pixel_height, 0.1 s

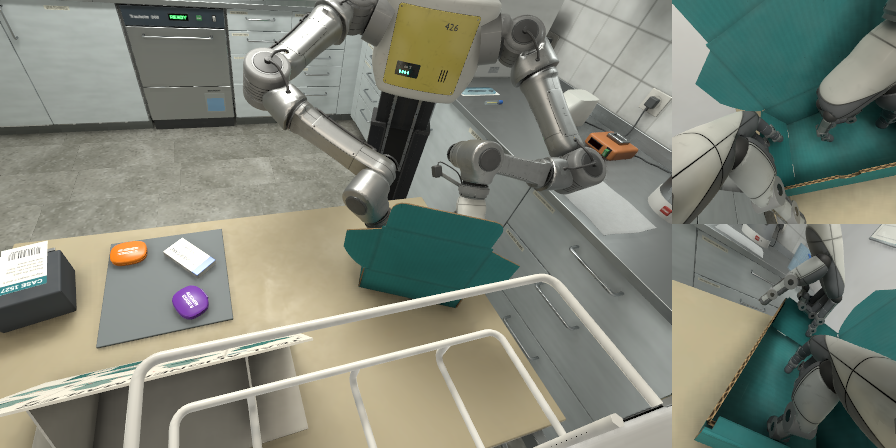R 224 669 525, 0 100 0, 96 0 -27, 45, tips 12 9 133, 16 95 134, 7 47 80, -11 44 71. L 348 624 544, -6 99 11, -10 -12 99, 73, tips 9 10 133, 20 -111 135, 7 -47 80, -11 -43 71. Base. Camera 686, 9 72 69, 99 -12 0

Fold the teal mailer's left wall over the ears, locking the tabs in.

R390267000501501500499t501503501i498504501m500500499r500500500 L447252055501498499504t500500500i490488493m500500501r500500499
